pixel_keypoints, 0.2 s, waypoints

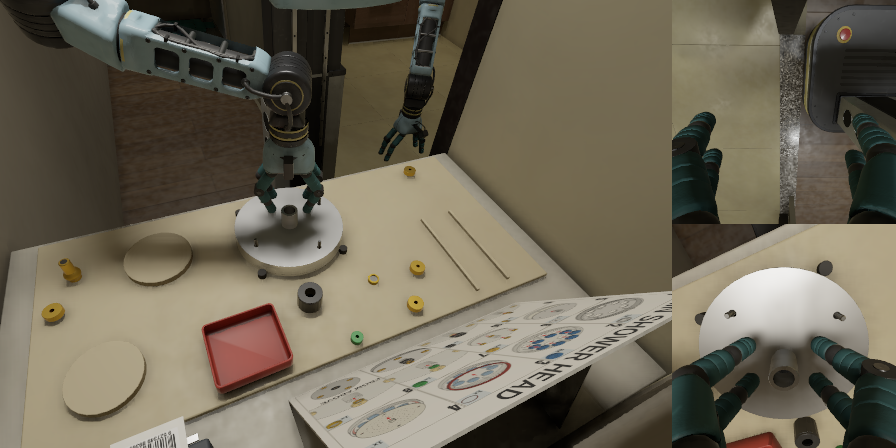R -84 -45 685, -8 68 73, 99 1 10, 46, tips 18 -31 131, 19 31 131, -19 31 131, -19 -31 131. L 215 -241 1237, -8 68 73, -91 25 -33, 112, tips 19 66 131, 19 -66 131, -19 -66 131, -19 66 131. Base. Camera 1358, 8 -68 -73

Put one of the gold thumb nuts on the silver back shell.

R456366489443450491471450489t500510500i500491500m500491500r500510500 L572341500 B500500500
